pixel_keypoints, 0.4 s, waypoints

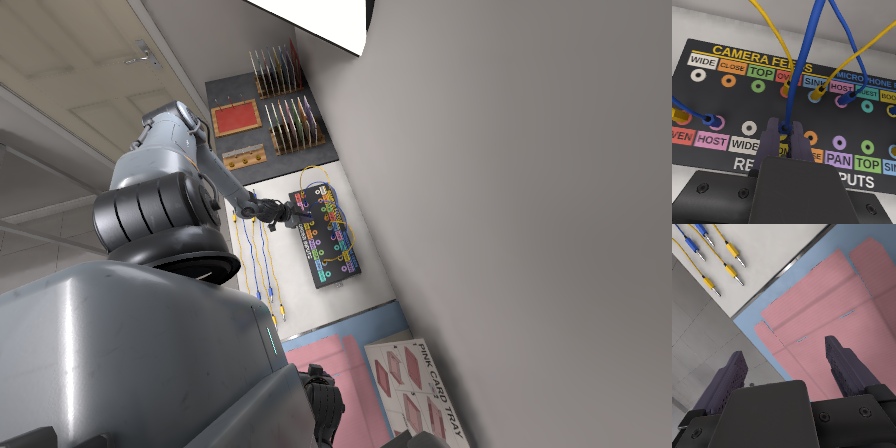R -85 434 651, -27 31 91, 95 26 20, 94. L -116 -26 964, 61 10 79, 32 88 -36, 15. Head 64 68. Camera 995, 0 -38 -93

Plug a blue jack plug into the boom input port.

R477747499 L451486511473495513472488508
